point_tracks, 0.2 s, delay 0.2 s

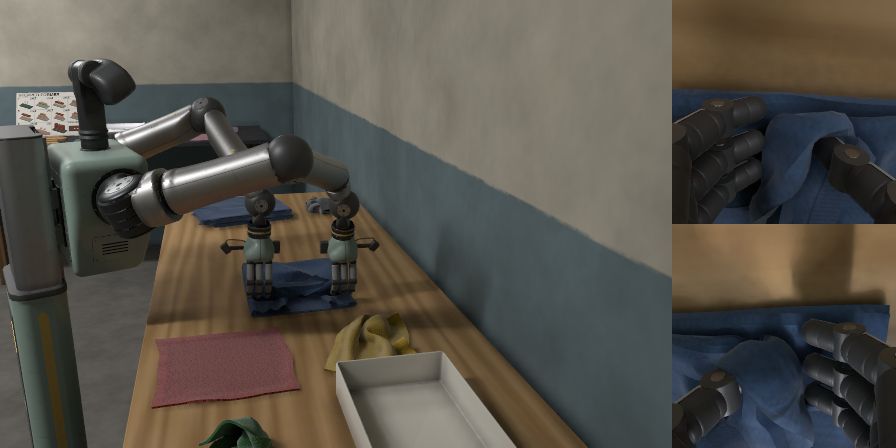R 11 160 1655, -4 89 45, 19 45 -87, 30, tips 0 -27 145, 23 20 147, 0 20 146, -23 20 147. L -204 170 1621, -6 96 28, -20 -29 94, 30, tips 0 28 145, 23 -20 146, 0 -20 146, -23 -20 146. Base. Camera 674, 0 -96 -29
0: (341.2, 243.6, 1.601)
1: (337.3, 278.5, 1.677)
2: (341.0, 288.5, 1.633)
3: (0.000, -0.027, 0.145)
4: (0.023, 0.020, 0.147)
5: (0.000, 0.020, 0.146)
6: (-0.023, 0.020, 0.147)
10: (257.8, 244.5, 1.587)
11: (255.6, 284.7, 1.644)
12: (257.3, 292.2, 1.597)
13: (0.000, 0.028, 0.145)
14: (0.023, -0.020, 0.146)
15: (0.000, -0.020, 0.146)
16: (-0.023, -0.020, 0.146)
base: (0.000, 0.000, 0.000)

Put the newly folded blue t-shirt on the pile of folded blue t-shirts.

0: (340.6, 239.0, 1.603)
1: (336.7, 274.5, 1.678)
2: (341.2, 285.4, 1.626)
3: (0.000, -0.030, 0.145)
4: (0.023, 0.027, 0.147)
5: (0.000, 0.027, 0.147)
6: (-0.023, 0.027, 0.147)
10: (256.8, 240.6, 1.584)
11: (255.1, 280.3, 1.646)
12: (257.1, 289.0, 1.590)
13: (0.000, 0.029, 0.145)
14: (0.023, -0.027, 0.146)
15: (0.000, -0.027, 0.146)
16: (-0.023, -0.026, 0.147)
